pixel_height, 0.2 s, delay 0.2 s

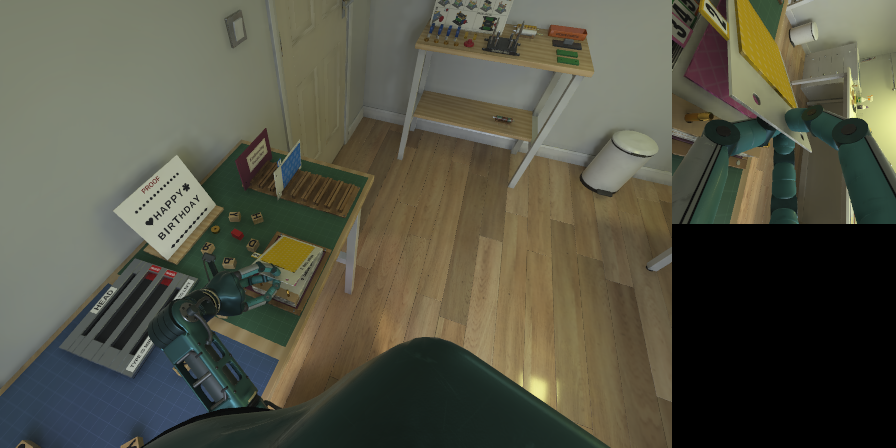R -143 640 350, 73 38 56, 66 -62 -43, 0, tips 0 -5 152, 8 5 151, -5 3 151. Base. Head -52 52. Camera 737, 0 78 62, 100 0 0

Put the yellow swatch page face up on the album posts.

R273283075481503514544t500530476i464479465m534481464 B500500500
